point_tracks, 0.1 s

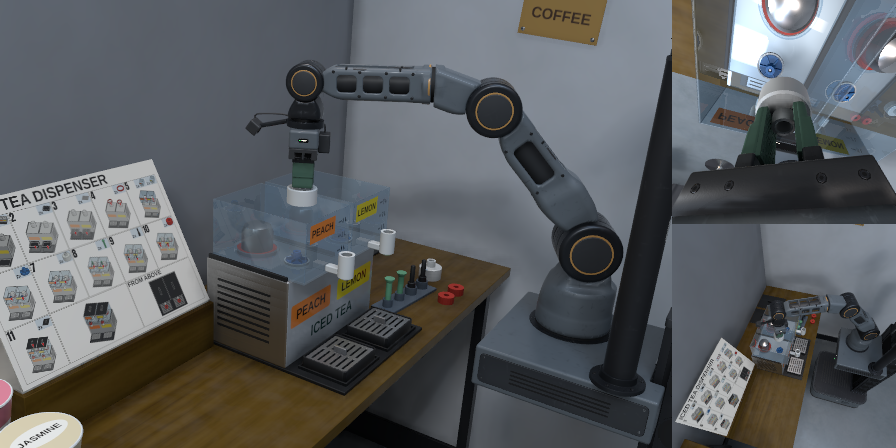R -63 -86 1378, -6 94 33, 2 -33 94, 22. Base. Camera 733, 6 -94 -33
0: (304.8, 116.4, 1.339)
1: (301.4, 181.4, 1.359)
2: (302.8, 175.5, 1.398)
base: (0.000, 0.000, 0.000)

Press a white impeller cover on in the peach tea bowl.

0: (293.5, 142.2, 1.333)
1: (290.7, 205.3, 1.363)
2: (291.7, 202.1, 1.382)
